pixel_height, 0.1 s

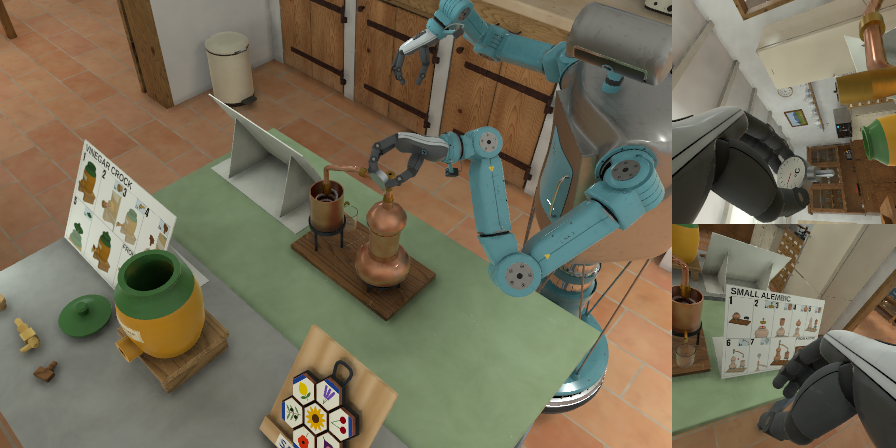R 210 833 1409, -2 96 -26, -100 -1 5, 28, tips 15 25 124, 22 69 125, 4 68 125. L 95 738 882, -66 31 -68, 73 47 -50, 29, tips 16 -25 124, 22 -71 125, 4 -68 124. Base. Camera 1184, 0 71 71, 100 0 0

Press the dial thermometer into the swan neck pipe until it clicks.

R410079350500500500501t500500500m500500500 L389155461487500513484t503480494i499517495m500504499 B500500500
